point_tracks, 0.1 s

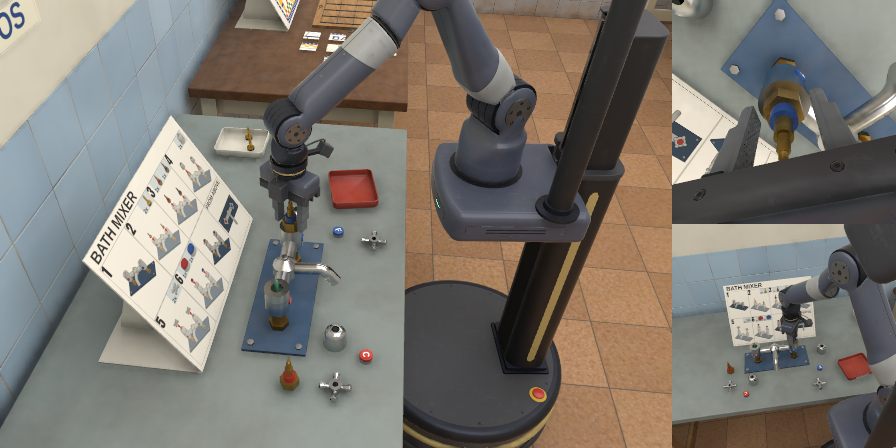R -90 -9 1194, -3 75 66, 82 40 -42, 47. Base. Camera 1732, 2 -75 -66
0: (288.2, 170.0, 1.115)
1: (276.8, 211.9, 1.208)
2: (303.1, 225.2, 1.180)
base: (0.000, 0.000, 0.000)

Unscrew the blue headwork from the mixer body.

0: (288.2, 170.1, 1.114)
1: (284.7, 215.9, 1.200)
2: (295.2, 221.3, 1.188)
